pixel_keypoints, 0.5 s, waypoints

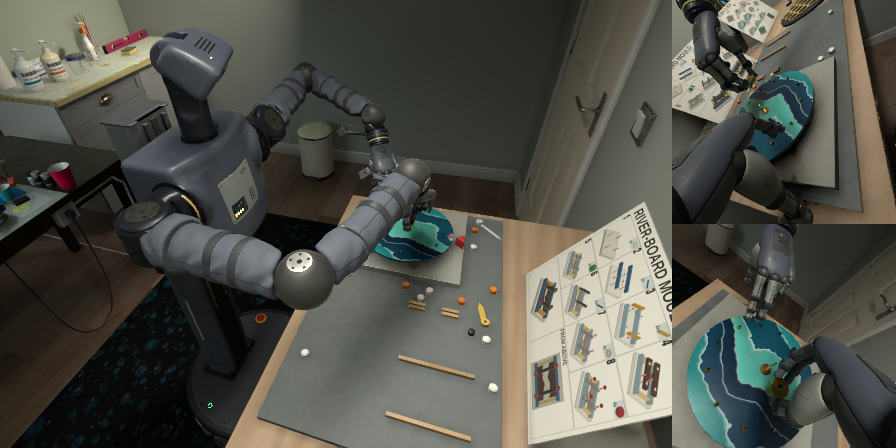R 182 -10 961, 4 77 64, 36 -61 71, 21, tips 15 29 124, 23 64 125, 6 65 125, -10 43 56, -22 42 51. L 132 -97 1144, 7 82 57, -21 -55 81, 96, tips 15 12 123, 24 -105 125, 6 -106 125, -10 -40 66, -21 -39 60. Base. Camera 742, -5 -77 -64

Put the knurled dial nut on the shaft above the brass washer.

R575425548570487550572478539t500504499i500498499m500497499r499500500l500500500 L542396500t500499501i500500500m500500500r500500500l500500500 B500500500
